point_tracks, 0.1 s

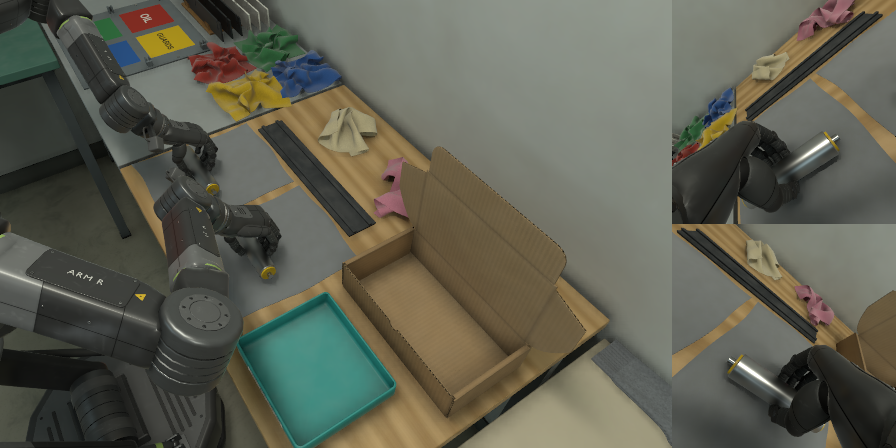R -168 43 1030, 0 66 76, 84 -41 35, 30, tips 16 24 124, 21 69 125, 4 69 125, -12 69 121, -28 65 110. L -314 -127 1176, 0 66 75, -84 41 -36, 30, tips 16 -24 124, 21 -69 125, 4 -69 125, -12 -69 121, -28 -66 109. Base. Camera 841, 0 -65 -76
0: (242.5, 203.2, 0.940)
1: (239.6, 249.6, 1.022)
2: (262.0, 239.0, 1.039)
3: (0.016, 0.024, 0.124)
4: (0.021, 0.069, 0.125)
5: (0.004, 0.069, 0.125)
6: (-0.012, 0.069, 0.121)
7: (-0.028, 0.065, 0.110)
10: (185.8, 125.1, 1.086)
11: (186.9, 171.4, 1.167)
12: (207.4, 163.3, 1.185)
13: (0.016, -0.024, 0.124)
14: (0.021, -0.069, 0.125)
15: (0.004, -0.069, 0.125)
16: (-0.012, -0.069, 0.121)
17: (-0.028, -0.066, 0.109)
base: (0.000, 0.000, 0.000)

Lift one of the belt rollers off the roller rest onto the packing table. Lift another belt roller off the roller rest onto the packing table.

0: (242.1, 203.4, 0.940)
1: (242.7, 248.1, 1.025)
2: (258.3, 240.7, 1.037)
3: (0.016, 0.053, 0.115)
4: (0.021, 0.053, 0.120)
5: (0.005, 0.060, 0.122)
6: (-0.012, 0.064, 0.120)
10: (185.3, 125.7, 1.086)
11: (189.6, 170.7, 1.170)
12: (203.8, 165.0, 1.183)
13: (0.016, -0.050, 0.116)
14: (0.021, -0.054, 0.121)
15: (0.004, -0.062, 0.123)
16: (-0.012, -0.066, 0.120)
